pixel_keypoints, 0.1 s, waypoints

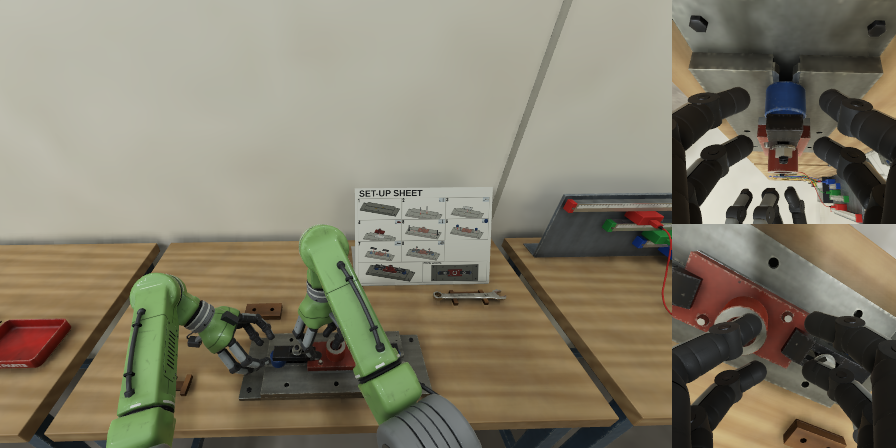R -29 254 648, -3 85 53, -84 27 -48, 27, tips 18 -21 146, 18 21 147, -18 20 146, -18 -21 146. L -169 287 685, 65 61 45, -2 -58 81, 44, tips 19 30 146, 18 -30 147, -18 -30 147, -18 30 147. Base. Camera 707, 0 -81 -58

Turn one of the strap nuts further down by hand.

R481616499490664508472686491t500500500i500501500m500500500r500500500 L381651501428669497423704505t500500500i500500500m500500500r500500500 B500500500
